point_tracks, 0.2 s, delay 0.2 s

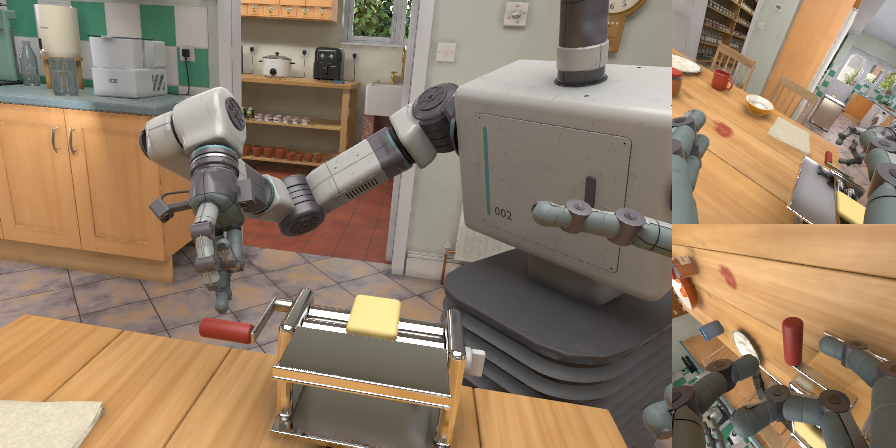R -129 72 534, 15 89 -44, 9 43 90, 20, tips 0 -29 139, 12 38 146, -12 -22 98. L 169 43 296, -99 5 -11, -11 -68 73, 126, tips 0 75 145, 12 -74 147, -12 -74 147. Camera 1168, 6 -94 -34
0: (215.3, 195.1, 0.586)
1: (214.4, 281.8, 0.516)
2: (225.4, 292.9, 0.552)
3: (0.000, -0.029, 0.139)
4: (0.012, 0.038, 0.146)
5: (-0.012, -0.022, 0.098)
10: (779.6, 280.1, 0.309)
11: (554.0, 214.7, 0.349)
12: (682.7, 405.0, 0.243)
13: (0.000, 0.075, 0.145)
14: (0.012, -0.074, 0.147)
15: (-0.012, -0.074, 0.147)

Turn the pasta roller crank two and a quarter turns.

0: (216.4, 211.9, 0.576)
1: (215.8, 302.5, 0.506)
2: (226.9, 312.4, 0.543)
3: (0.000, -0.030, 0.139)
5: (-0.012, -0.022, 0.097)
10: (779.4, 280.6, 0.309)
11: (553.9, 215.1, 0.349)
12: (682.4, 405.5, 0.243)
